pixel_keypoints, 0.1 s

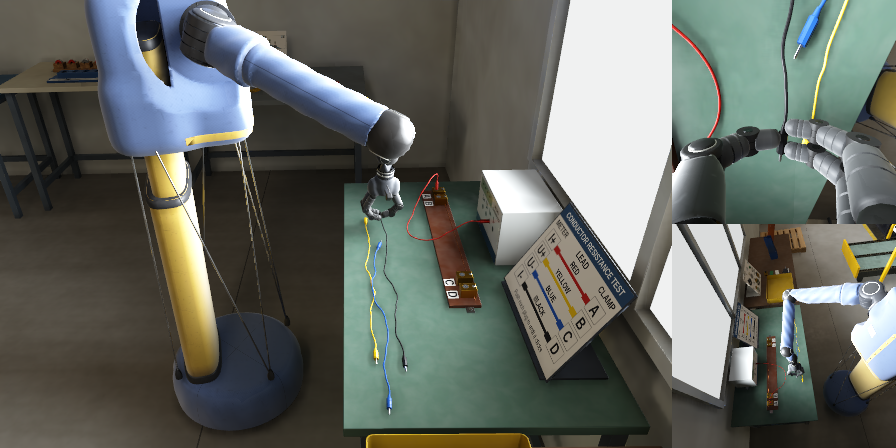R 158 -27 1993, -4 78 63, -99 3 -11, 4, tips 0 -16 159, 15 10 160, -15 12 161. Base. Camera 1066, -3 -85 -52

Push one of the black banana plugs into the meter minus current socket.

R554440483553481483549481485t500505497i500496498m500495497 B500500500
